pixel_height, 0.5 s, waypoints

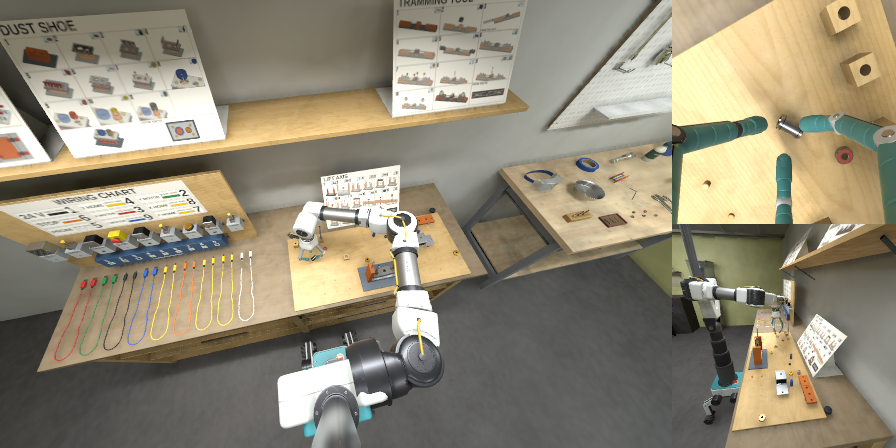R -122 1019 464, 0 100 2, 71 -1 71, 35, tips 0 -24 199, 20 11 199, -21 12 199. Base. Camera 1084, 0 84 54, 100 0 0

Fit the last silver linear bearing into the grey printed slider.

R308257061547556500497t500502500i499500500m502499500 B500500500
